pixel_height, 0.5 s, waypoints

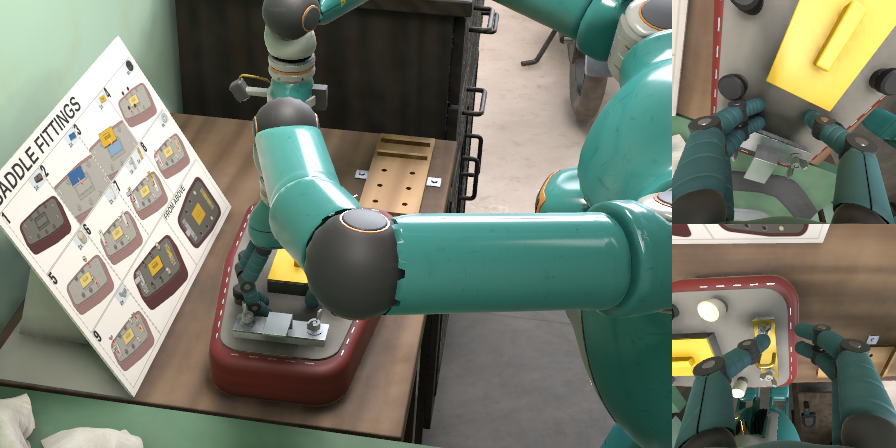R -50 795 1311, 0 100 0, 15 0 99, 26, tips 0 -24 144, 12 19 145, -12 20 145. L -49 832 1074, 0 100 0, 97 0 24, 42, tips 0 30 145, 12 -29 146, -12 -29 146. Base. Camera 912, 1 56 83, 100 -1 0

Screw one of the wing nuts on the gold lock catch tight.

R290169126500383499484t500505501i500497501m500497501 L287304071500500499505t500503501i500500500m500496502 B500500500
